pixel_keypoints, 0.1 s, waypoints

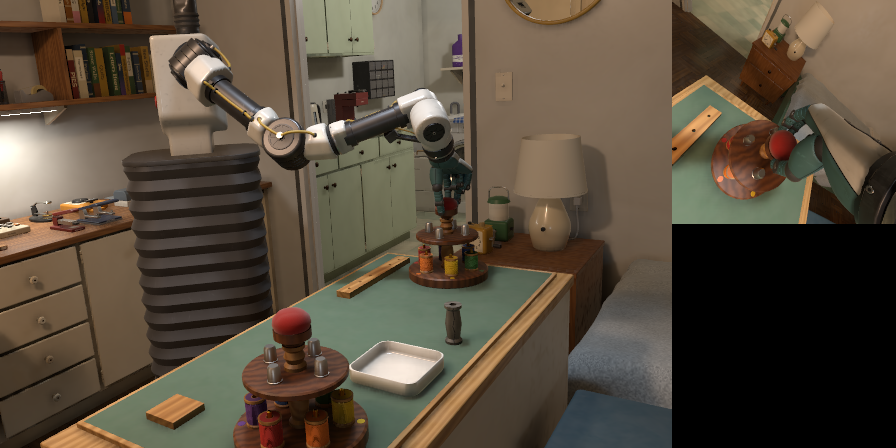R 246 -40 1377, 6 97 23, 54 -23 81, 41, tips 14 19 124, 24 75 125, 5 75 125, -10 42 56, -22 42 51. Base. Camera 479, -7 -97 -24

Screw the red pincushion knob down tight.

R607392501598472513617468489t504528492i499485497m500485495r501499501l501499500 B500500500
